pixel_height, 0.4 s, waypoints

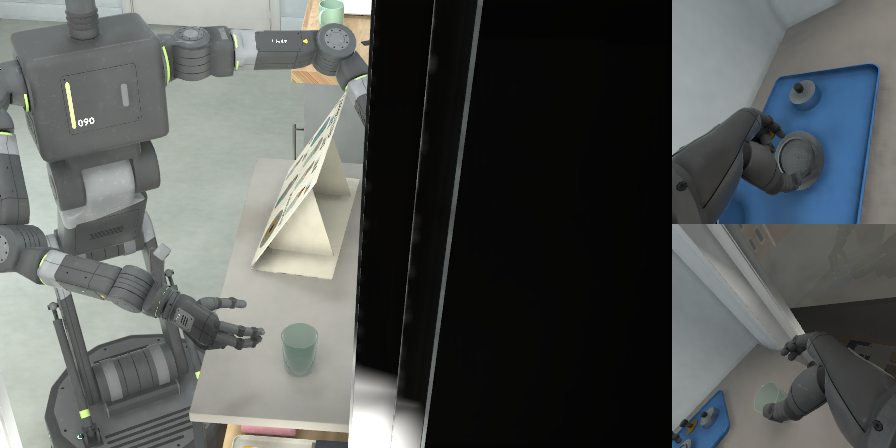R -135 1143 1232, 86 34 38, 40 0 -92, 77, tips 15 1 124, 24 92 125, 7 93 125, -10 40 67, -21 39 60. L 219 1260 1600, 0 100 0, -64 0 77, 39, tips 15 -10 125, 15 -84 125, 6 -44 74, -10 -40 66, -21 -39 60. Base. Camera 1311, 2 60 80, 100 -3 0

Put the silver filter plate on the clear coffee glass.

R247319168500500500499t500500500i500499500m500500500r500500499l500501499 L416253042501500499499t500500500m500500501r500500500l500500500 B500500500
